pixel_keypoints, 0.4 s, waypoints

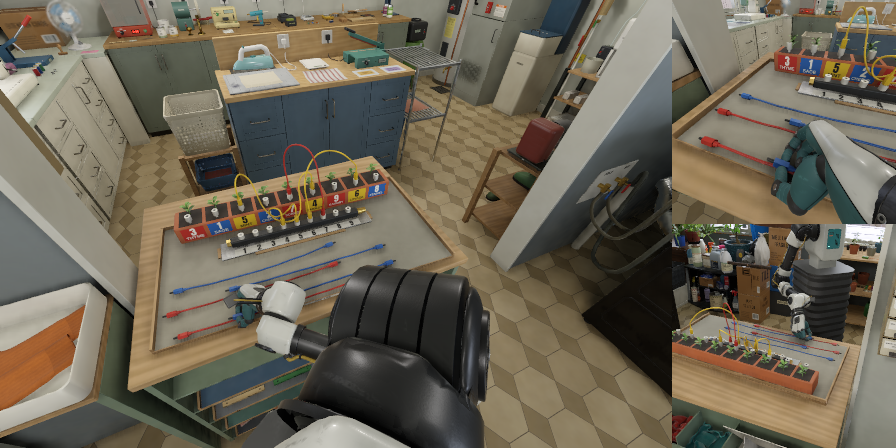R -253 241 733, -50 76 42, -37 -62 69, 3, tips 19 33 107, 19 56 109, 7 45 63, -10 43 56, -22 42 52. Base. Head -66 45. Camera 704, 0 -71 -71

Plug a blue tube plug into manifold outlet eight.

R420592503403646499402630507t499494501i499507500m500499502r501499502l500499501
